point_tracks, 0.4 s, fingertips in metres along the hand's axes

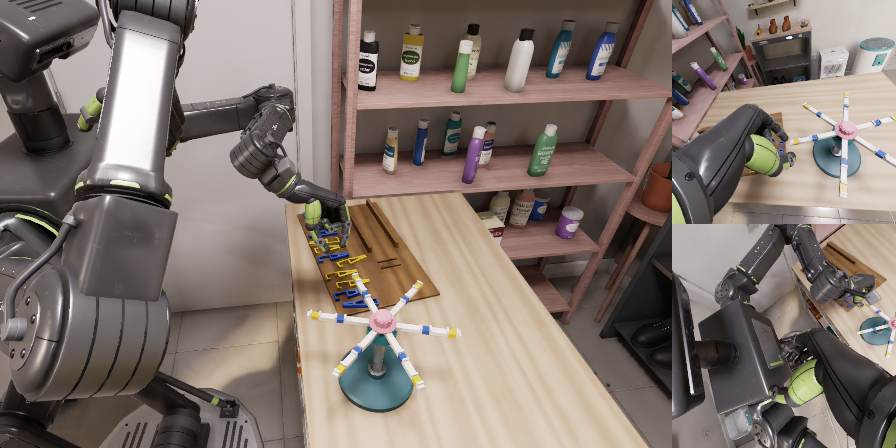R -290 -120 550, -83 45 32, 40 8 91, 49, tips 15 15 124, 21 79 125, 4 79 125, -12 80 122, -27 82 110. L -4 38 812, 20 95 24, -88 28 -38, 10, tips 15 -29 124, 15 -65 126, 6 -44 74, -10 -40 67, -21 -39 60. Base. Camera 759, 2 -81 -59
0: (176.1, 77.1, 0.512)
1: (85.1, 121.7, 0.519)
2: (132.5, 136.8, 0.582)
3 thumb: (0.015, 0.015, 0.124)
4 index: (0.021, 0.079, 0.125)
5 middle: (0.004, 0.079, 0.125)
6 ring: (-0.012, 0.080, 0.122)
7 little: (-0.027, 0.082, 0.110)
10: (319.4, 181.7, 0.783)
11: (325.8, 245.3, 0.806)
12: (339.5, 240.6, 0.818)
13 thumb: (0.015, -0.029, 0.124)
14 index: (0.015, -0.065, 0.126)
15 middle: (0.006, -0.044, 0.074)
16 ring: (-0.010, -0.040, 0.067)
17 little: (-0.021, -0.039, 0.060)
base: (0.000, 0.000, 0.000)

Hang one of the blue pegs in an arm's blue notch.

0: (190.6, 76.3, 0.522)
1: (100.1, 118.9, 0.528)
2: (145.0, 134.7, 0.592)
4 index: (0.021, 0.080, 0.125)
6 ring: (-0.012, 0.079, 0.122)
10: (325.8, 181.6, 0.794)
11: (331.3, 244.6, 0.816)
12: (344.8, 240.1, 0.828)
14 index: (0.015, -0.064, 0.125)
16 ring: (-0.011, -0.040, 0.066)
base: (0.002, 0.002, -0.002)
